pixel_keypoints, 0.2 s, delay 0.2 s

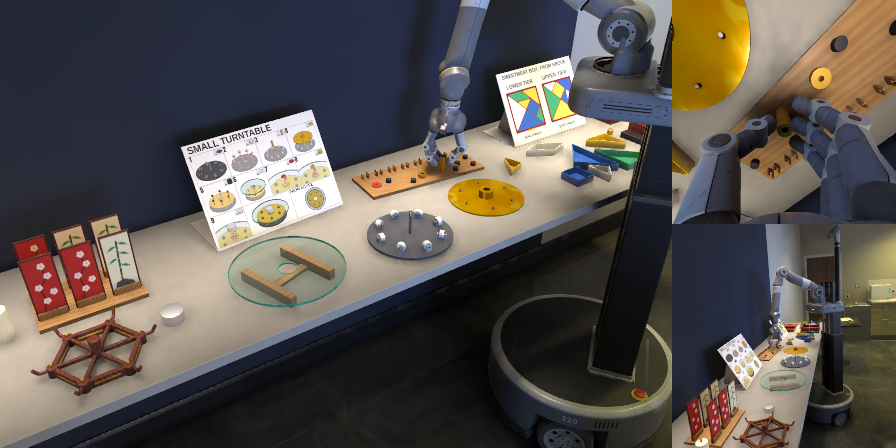R 349 -216 2055, -2 84 55, -93 -22 30, 17, tips 0 -21 176, 30 19 178, 0 19 178, -30 19 178. Base. Camera 972, -4 -85 -53

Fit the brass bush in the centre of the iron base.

R610349500609401501601398499t500499499i500492500m500500499r500492500 B500500500
